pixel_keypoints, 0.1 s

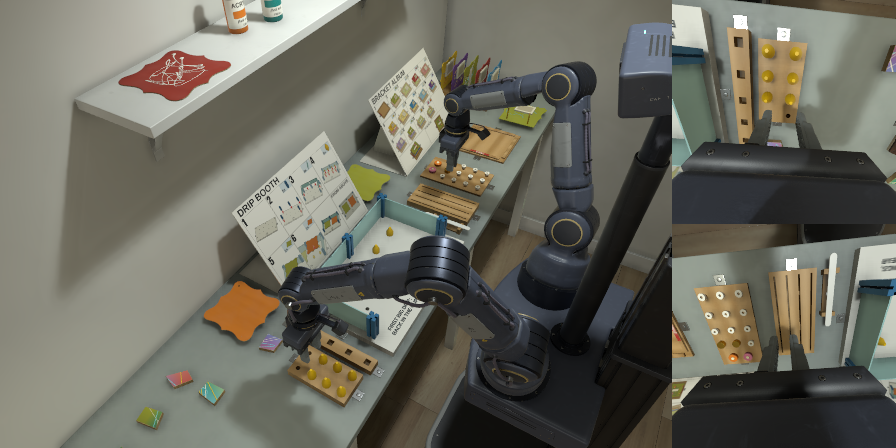R 357 -182 1552, 6 72 69, -55 60 -58, 16. L -58 289 1153, 6 72 69, -55 61 -58, 34. Base. Camera 1097, -6 -72 -69

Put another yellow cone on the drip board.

R618362500 L466656507465714506479687506 B500500500
